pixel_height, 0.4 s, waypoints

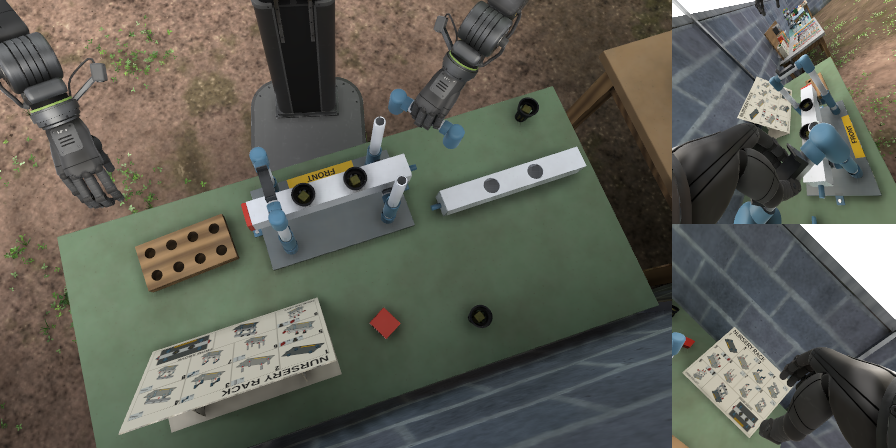R -363 736 257, 10 97 -24, 38 -26 -89, 52, tips 13 7 105, 18 71 105, 3 71 106, -11 72 102, -23 74 92. L 175 885 454, 0 100 -1, 67 0 74, 16, tips 14 -24 104, 17 -53 106, 3 -52 106, -11 -51 102, -24 -50 92. Base. Camera 1215, 0 97 25, 100 0 0

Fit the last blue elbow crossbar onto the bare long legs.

R111181479500500500499t500500500i500500500m500500500l500500500 L397127365501556500485t499479492i500514495m500506498r500501499l501500500 B500500500
